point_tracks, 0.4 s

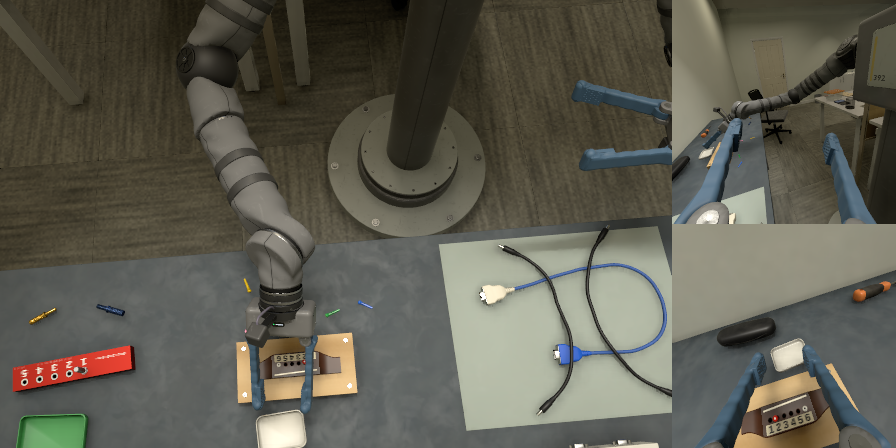R -84 273 882, -2 96 28, -99 -4 9, 58. L 351 -140 791, -98 -12 13, 17 -80 58, 124. Camera 1001, -1 -32 -95
0: (280.6, 328.1, 0.848)
1: (306.1, 399.4, 0.878)
2: (257.1, 395.9, 0.885)
10: (675.5, 131.4, 0.776)
11: (580.6, 89.4, 0.833)
12: (589.6, 160.6, 0.749)

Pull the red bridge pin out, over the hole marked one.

0: (304.5, 322.2, 0.837)
1: (301.1, 385.2, 0.890)
2: (281.3, 376.7, 0.897)
10: (675.6, 131.4, 0.776)
11: (580.7, 89.3, 0.833)
12: (589.7, 160.5, 0.749)
